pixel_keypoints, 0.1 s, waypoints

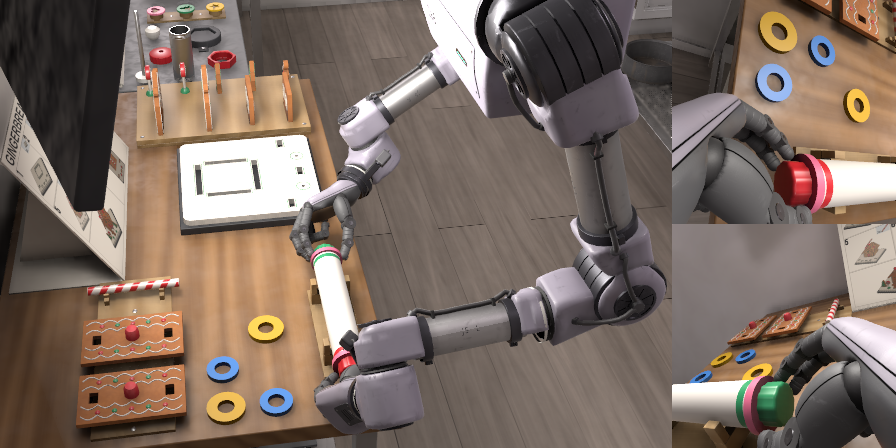R -16 47 1596, 6 93 -37, -98 -2 -22, 43, tips 14 18 124, 23 76 125, 5 76 125, -12 41 61, -27 38 55. L 22 215 1376, 21 -26 94, 72 -61 -33, 43, tips 15 -18 124, 23 -77 125, 5 -76 126, -11 -40 62, -27 -38 58. Base. Camera 1926, 0 -79 -61

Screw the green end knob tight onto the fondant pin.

R489442501508541502470535498t500500500i500500500r500500500l500500500 L491779502526700498502737501t500500500i500500500m500500499r500499503l500500501 B500500500
